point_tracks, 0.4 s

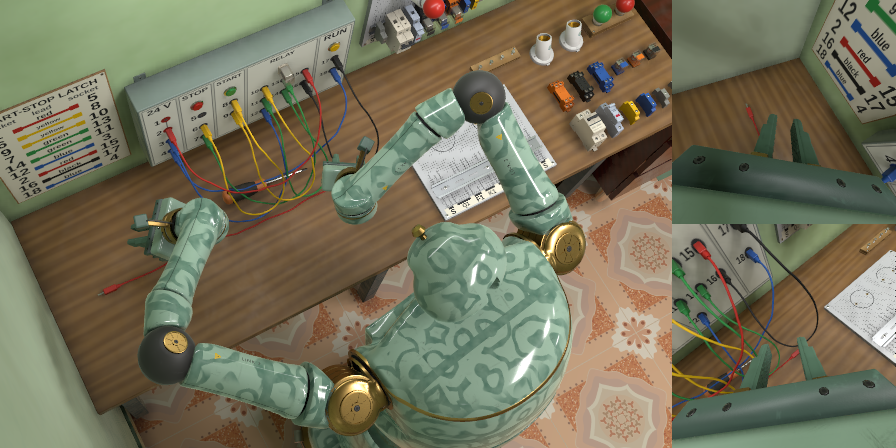R 24 -130 1773, -5 -41 91, 99 6 8, 37. L -394 22 1697, -74 12 66, 14 -93 33, 21. Base. Camera 2606, 10 -33 -94
0: (350.4, 181.2, 1.664)
1: (332.8, 159.2, 1.771)
2: (360.2, 161.1, 1.776)
10: (173.2, 227.0, 1.618)
11: (137.9, 224.5, 1.703)
12: (133.3, 243.8, 1.690)
base: (0.000, 0.000, 0.000)

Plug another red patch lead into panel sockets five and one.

0: (345.3, 200.9, 1.716)
1: (336.3, 177.9, 1.827)
2: (362.3, 184.3, 1.828)
10: (164.0, 243.8, 1.656)
11: (126.3, 252.0, 1.734)
12: (127.8, 271.3, 1.721)
